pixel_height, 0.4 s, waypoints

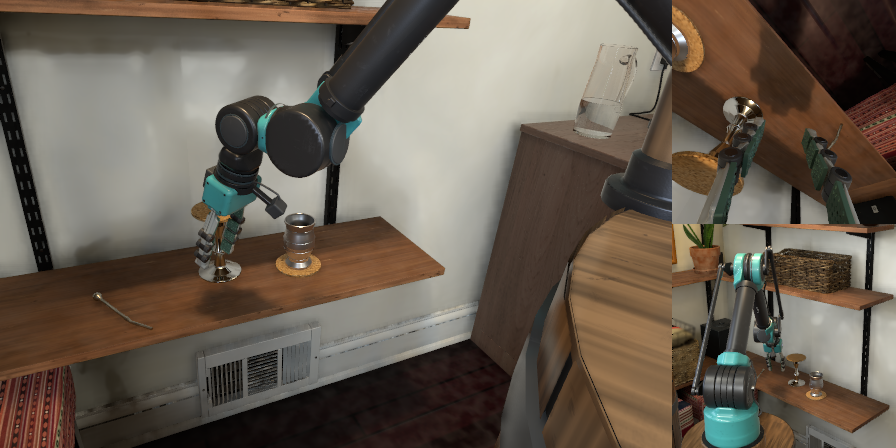R -182 433 733, -27 95 18, -50 2 -87, 50. Camera 549, 3 45 89, 100 -7 0

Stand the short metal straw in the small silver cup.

R136288079492483490500
